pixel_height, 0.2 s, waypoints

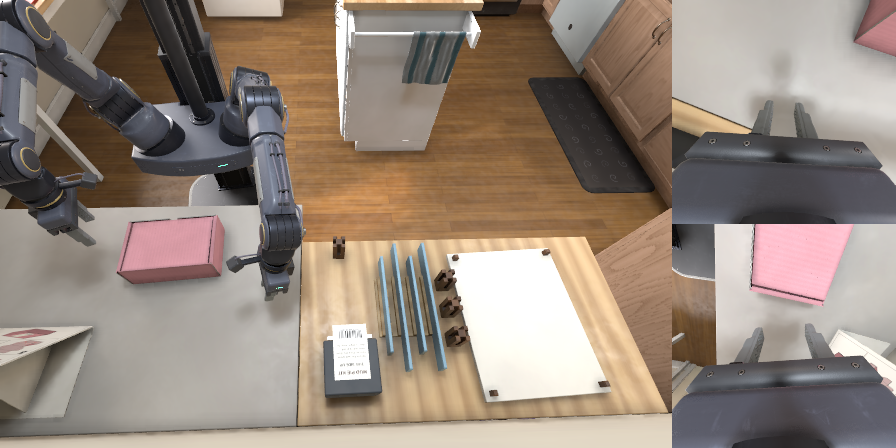R -559 668 382, 0 100 0, 39 0 -92, 60. L -154 778 279, -25 95 -18, -33 9 94, 30. Base. Camera 839, 1 86 51, 100 -2 0

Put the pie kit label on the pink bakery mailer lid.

R084228172500499500500 L310301021475487475500 B500500500
